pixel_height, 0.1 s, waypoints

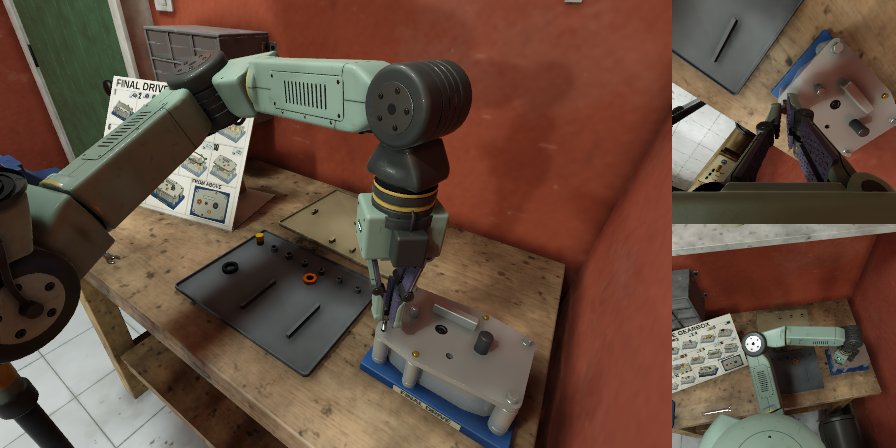R 74 314 304, 0 100 -1, 99 0 10, 6. Base. Camera 432, 2 54 84, 100 -4 0

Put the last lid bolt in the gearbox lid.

R385310109500501500494 B500500500
